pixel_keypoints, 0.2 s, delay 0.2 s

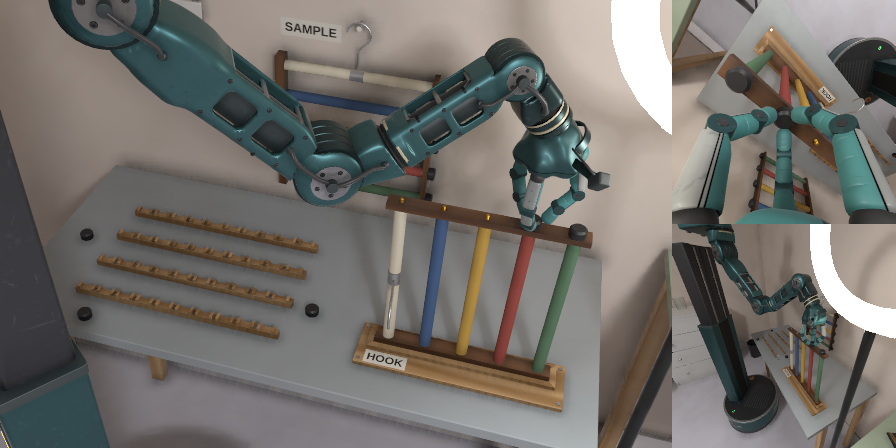R 288 -14 1092, -2 76 65, -100 -3 1, 20, tips 0 -18 152, 16 9 152, -16 9 153. Base. Camera 1759, 2 -76 -64

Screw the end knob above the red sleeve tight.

R714383502703491496690480506t500505498i493496496m507496496
